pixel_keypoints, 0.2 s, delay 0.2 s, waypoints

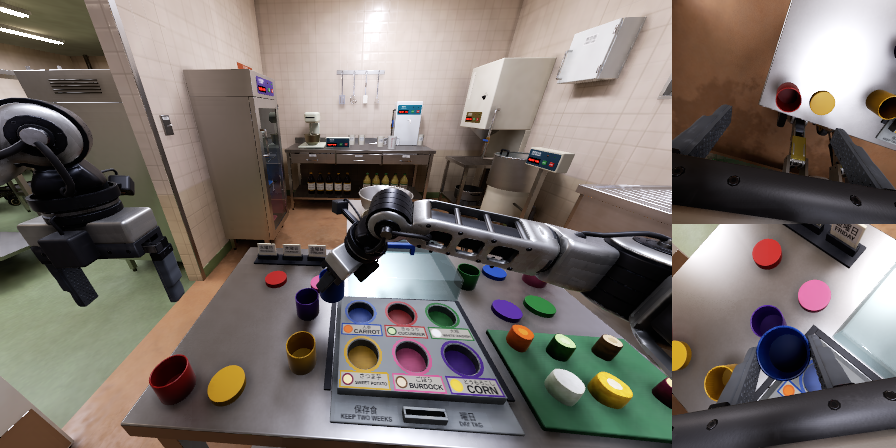R -7 112 467, -40 60 69, 65 -34 68, 52. L -288 97 315, 0 90 45, 100 -3 6, 110. Base. Camera 431, 0 -89 -45

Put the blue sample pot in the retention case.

R559543510517599513535574503 L253486495343598496247605498
